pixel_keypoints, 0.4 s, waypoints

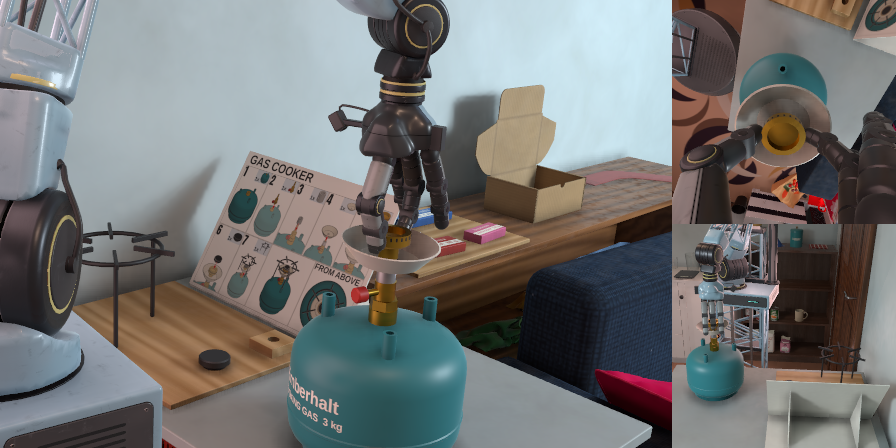R 75 7 1308, -6 95 30, 51 -23 83, 51, tips 0 -39 176, 30 109 170, 0 35 178, -30 100 175. Camera 1454, 7 -95 -30

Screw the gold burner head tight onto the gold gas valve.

R561379499533507517572507483t500515497i500501500m500478493r500500500
